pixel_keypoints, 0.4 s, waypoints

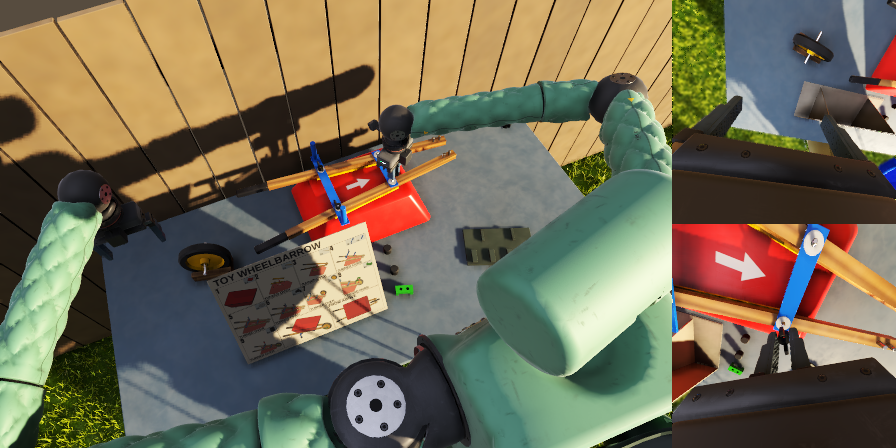R 166 -150 1355, 8 49 87, 59 -72 36, 16. L -450 47 1052, 8 50 86, 93 -34 11, 110. Base. Camera 1303, -8 -50 -87

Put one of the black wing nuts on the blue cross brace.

R558382502554425504558418500 L273489500328515500271545500 B500500500
